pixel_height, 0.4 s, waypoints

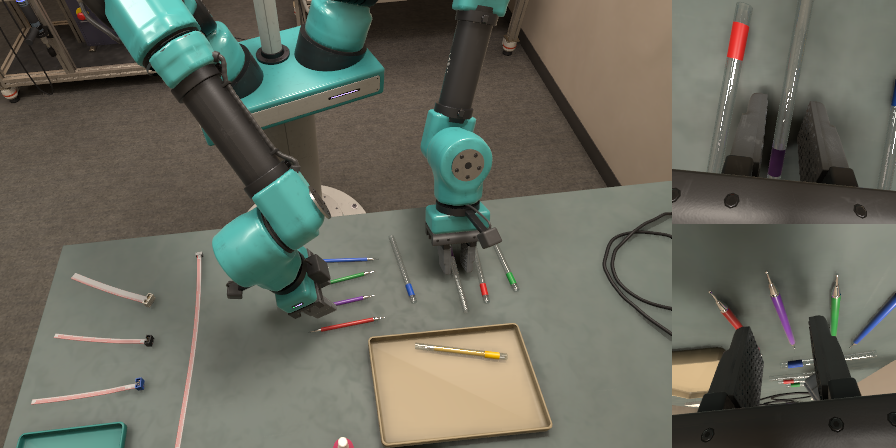R -50 677 364, 42 90 10, -21 -1 98, 38. L 182 699 438, 5 88 -47, -100 0 -10, 27. Camera 719, -3 80 60, 100 4 0

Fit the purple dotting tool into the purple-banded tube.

R319295042 L455261020500500500474
